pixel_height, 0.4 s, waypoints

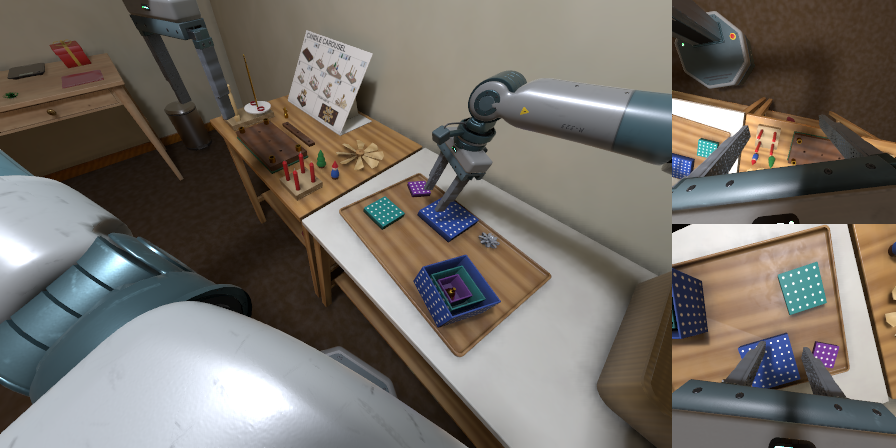R 269 434 432, -7 100 4, -15 -5 99, 67. L -280 219 494, 0 100 0, -86 0 51, 128. Base. Camera 525, 0 79 61, 100 0 0

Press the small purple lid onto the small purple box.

R423179059503505502510 L203103306 B500500500
